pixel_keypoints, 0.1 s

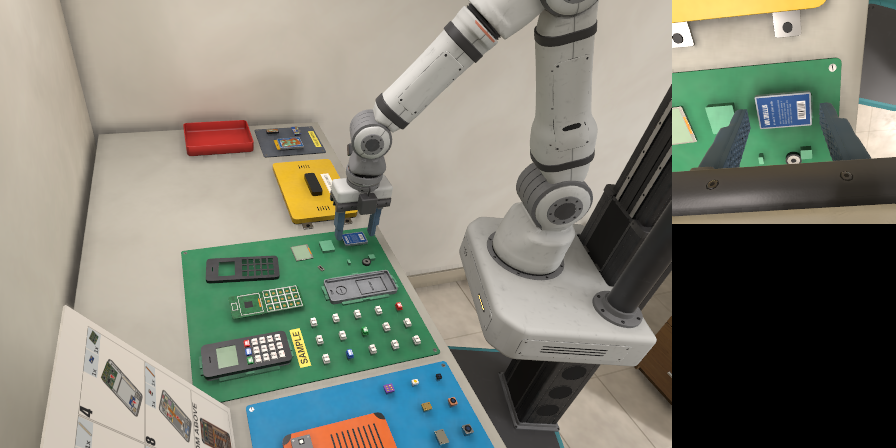R 40 15 973, -10 78 62, 95 -11 29, 61. Camera 645, 9 -78 -62

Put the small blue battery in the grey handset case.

R526440504
